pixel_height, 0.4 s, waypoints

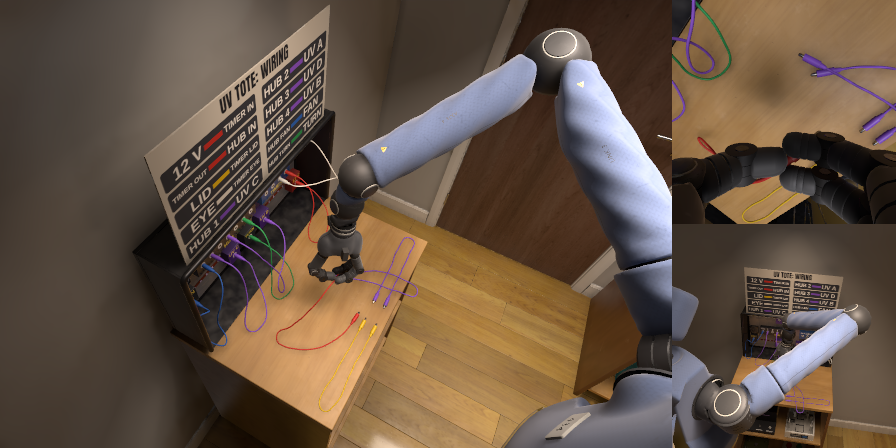R 63 995 583, -5 99 -16, 97 9 23, 0, tips 0 -9 158, 15 8 159, -15 7 160. Base. Camera 1132, 5 79 61, 100 -7 0

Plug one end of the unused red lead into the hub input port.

R321259153480463554500t500503498i500500500m500497499
